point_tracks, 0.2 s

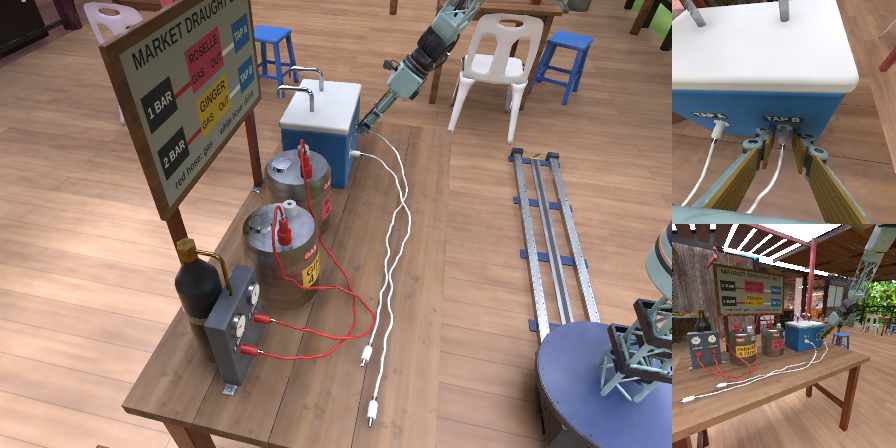R 98 -335 1454, -60 61 52, 18 -53 83, 33. Camera 851, 1 -73 -68
0: (387.1, 97.9, 1.392)
1: (362.8, 127.4, 1.432)
2: (364.7, 122.1, 1.476)

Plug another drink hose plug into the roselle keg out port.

0: (393.6, 93.6, 1.380)
1: (368.9, 123.6, 1.420)
2: (370.6, 118.3, 1.464)
